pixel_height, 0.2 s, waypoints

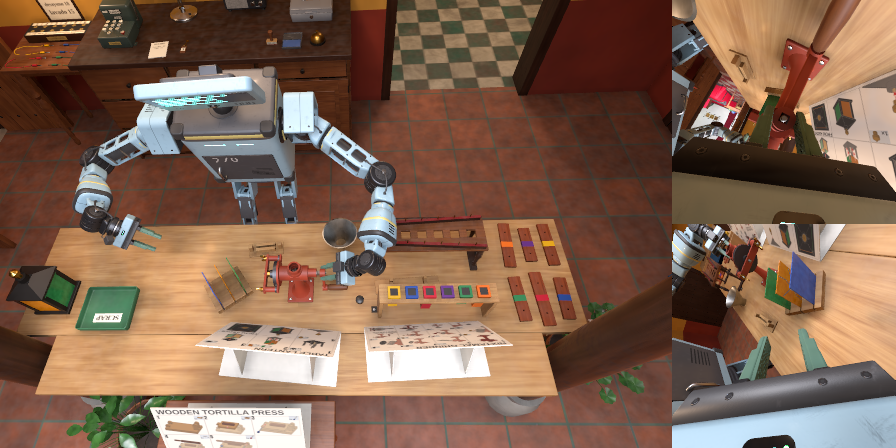R -715 1213 670, 80 58 -14, -51 53 -68, 40. L -106 1283 568, -78 61 12, 0 20 -98, 29. Base. Camera 1454, -4 86 51, 100 5 0

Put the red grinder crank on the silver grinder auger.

R154241241 L322272170500500500471 B500500500
